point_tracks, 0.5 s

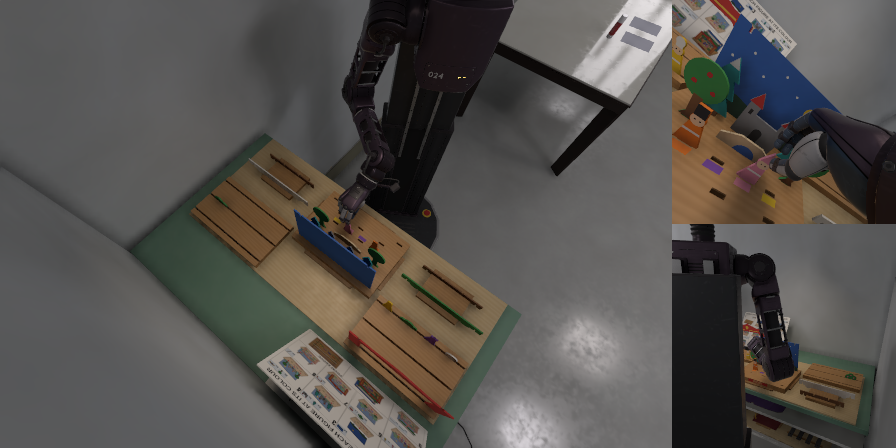R 41 -17 1089, -18 61 77, -65 52 -56, 12, tips 13 27 105, 20 52 106, 5 52 105, -8 34 53, -18 34 47. Base. Camera 1953, 0 -43 -90
0: (357.6, 190.8, 0.997)
1: (351.8, 214.8, 1.098)
2: (345.2, 220.2, 1.080)
3: (0.013, 0.027, 0.105)
4: (0.020, 0.052, 0.106)
5: (0.005, 0.052, 0.105)
6: (-0.008, 0.034, 0.053)
7: (-0.018, 0.034, 0.047)
base: (0.000, 0.000, 0.000)

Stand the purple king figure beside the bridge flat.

0: (361.0, 183.8, 0.982)
1: (355.2, 208.5, 1.085)
2: (347.7, 214.5, 1.064)
3: (0.013, 0.025, 0.105)
4: (0.020, 0.054, 0.105)
5: (0.005, 0.054, 0.105)
6: (-0.008, 0.034, 0.055)
7: (-0.017, 0.033, 0.050)
